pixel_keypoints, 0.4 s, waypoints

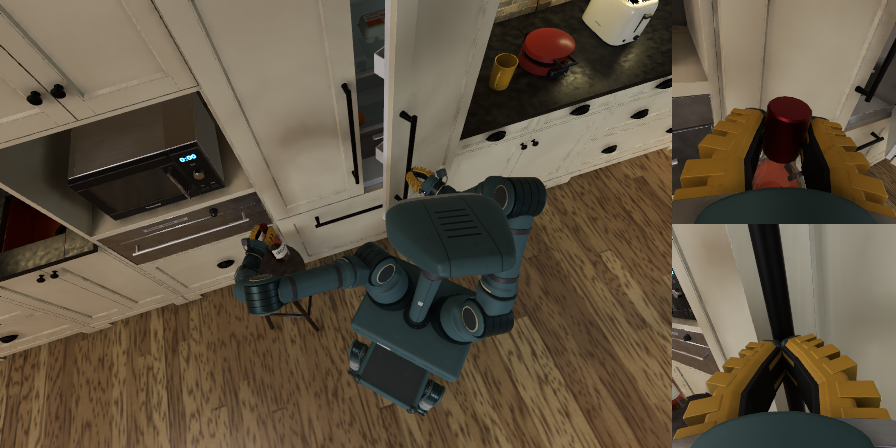R 272 -179 1300, -72 -58 39, 69 -68 26, 0. L -272 22 1399, 24 -83 50, 97 16 -20, 27. Camera 2247, -11 -46 -88

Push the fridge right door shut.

R579430528551406527556399529 L411564529419523532413523528
